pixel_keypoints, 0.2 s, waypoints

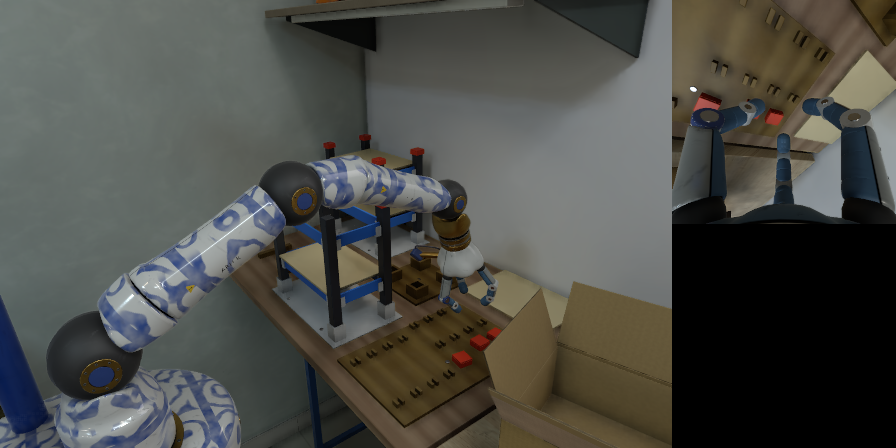R 281 157 1009, 30 81 51, 79 -51 34, 50, tips 0 -33 146, 28 16 146, -29 16 146. Base. Camera 649, -7 -92 -40

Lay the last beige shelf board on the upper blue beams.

R621543500618623499642594501i500500500m500500500 B533500499
